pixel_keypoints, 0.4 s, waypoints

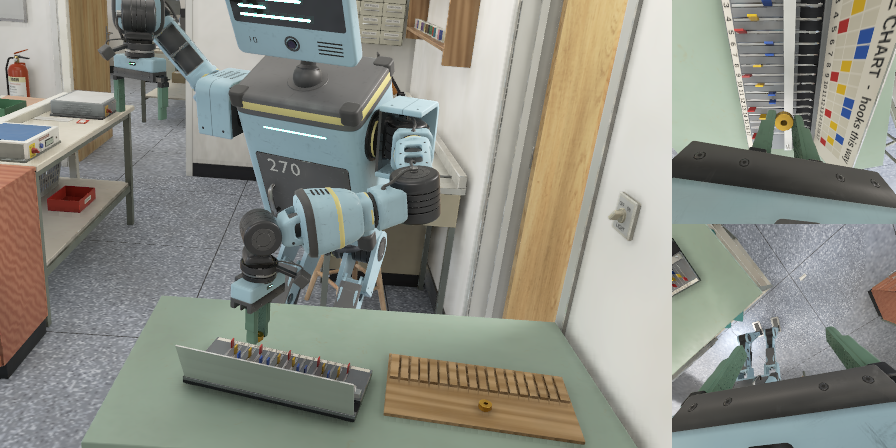R -446 -261 1463, -8 93 35, -90 -22 37, 110. L -150 208 1216, -7 93 36, -48 28 -83, 23. Base. Camera 1477, 8 -93 -35

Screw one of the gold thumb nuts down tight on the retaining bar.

R304250500328336500284323500 L374575519372662525374654510 B500500500
